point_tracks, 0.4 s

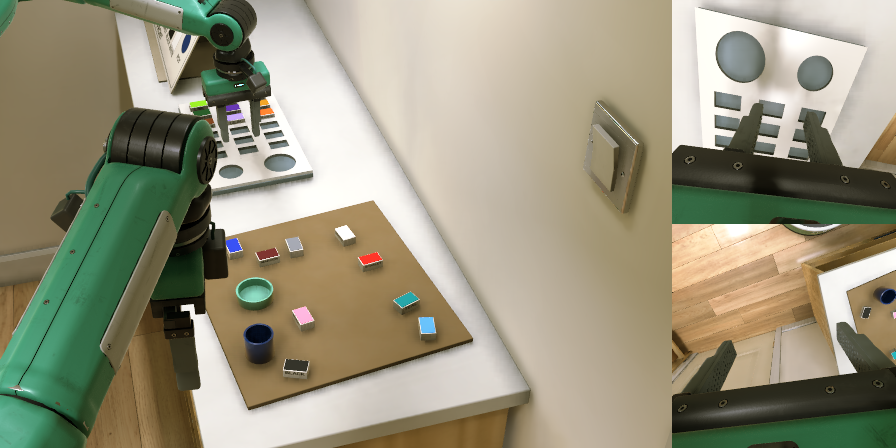R -144 105 912, 1 79 62, -12 -61 78, 110. L -170 -165 1669, 1 79 62, -95 21 -25, 45. Camera 974, -1 -79 -62
0: (173.1, 234.9, 0.838)
1: (187.2, 380.6, 0.862)
2: (186.9, 286.6, 0.963)
10: (234.0, 70.5, 1.595)
11: (221.5, 133.6, 1.661)
12: (257.0, 126.9, 1.677)

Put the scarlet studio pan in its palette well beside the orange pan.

0: (172.8, 235.2, 0.838)
1: (187.0, 380.9, 0.862)
2: (186.7, 286.7, 0.963)
10: (275.7, 100.4, 1.516)
11: (260.9, 165.8, 1.582)
12: (297.6, 158.0, 1.599)
